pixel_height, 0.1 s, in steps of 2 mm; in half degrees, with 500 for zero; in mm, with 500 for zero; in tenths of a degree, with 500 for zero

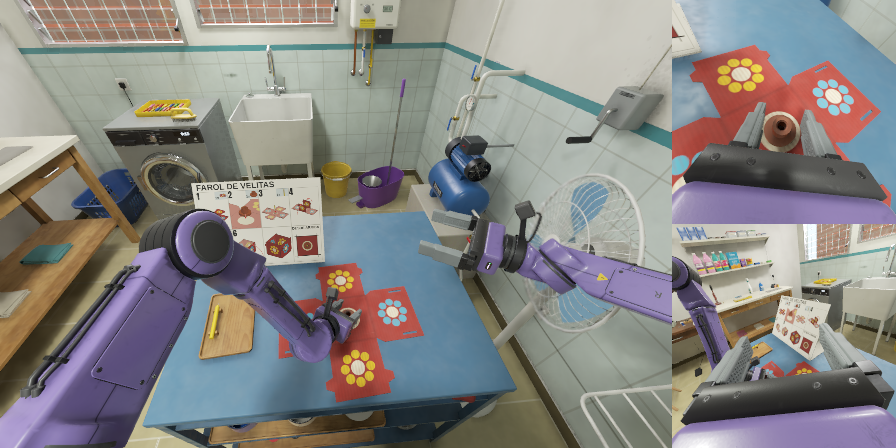R 195 366 380, -87 7 48, 48 -2 88, 94. L 36 688 388, 44 58 69, 84 0 -54, 50. Base. Camera 1519, 0 67 74, 100 0 0

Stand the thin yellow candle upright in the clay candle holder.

R431230577 L339303434491495502500 B500500500
